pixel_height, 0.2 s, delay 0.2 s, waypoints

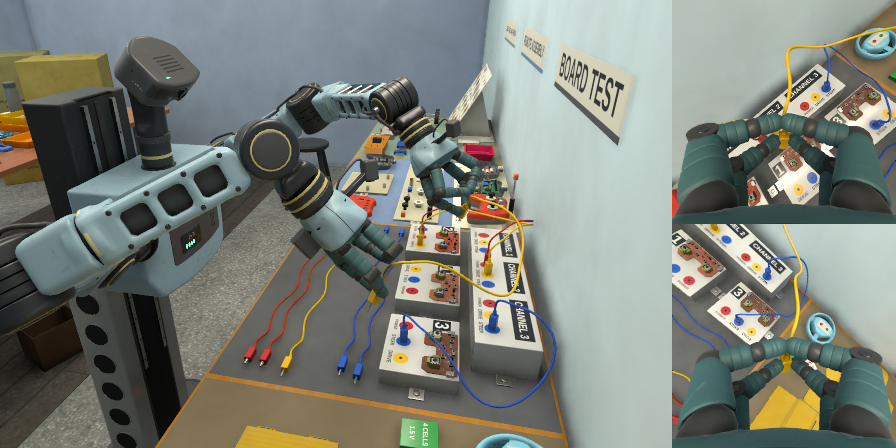R 56 322 525, 62 78 4, 41 -28 -87, 0, tips 19 -4 109, 19 8 109, -19 15 132, -19 -8 127. L 223 320 758, 56 71 -43, -76 24 -60, 0, tips 19 4 109, 19 -8 109, -19 -11 128, -19 12 130. Base. Camera 539, -1 43 90, 100 1 0

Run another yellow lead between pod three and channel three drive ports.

R399288199517519477500t500501498i500497498m500485494r500513493 L496227203471483489501t500499499i500503499m500514493r500487494 B500501500
